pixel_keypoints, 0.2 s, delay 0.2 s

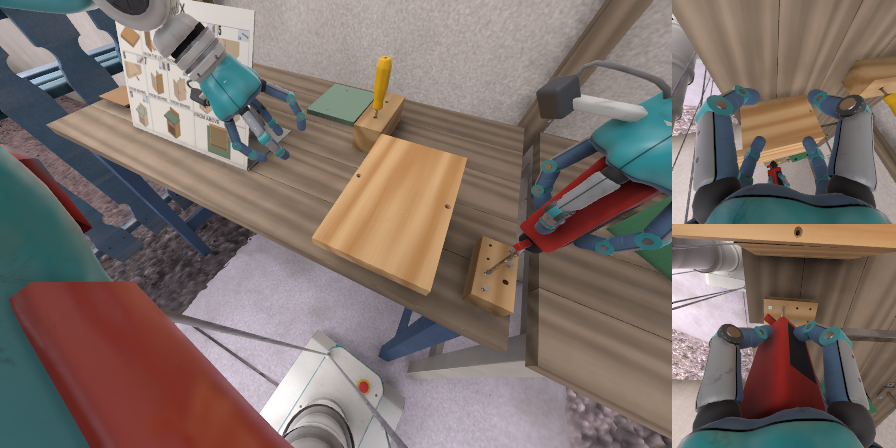R 245 -6 240, -2 56 83, 94 -28 21, 34, tips 0 -25 122, 22 0 122, 0 23 122, -25 0 122. L -95 -142 379, 51 48 71, -27 -70 66, 70, tips 0 42 123, 42 0 123, 0 -42 123, -42 0 123. Base. Head 35 55. Camera 1227, 0 -57 -82

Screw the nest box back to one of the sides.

R874327512708491528742489487t500539470i453501450m500453450r550501449 L380273500441358496446392505t500500500i501500500m500500500r500500500 B500500500
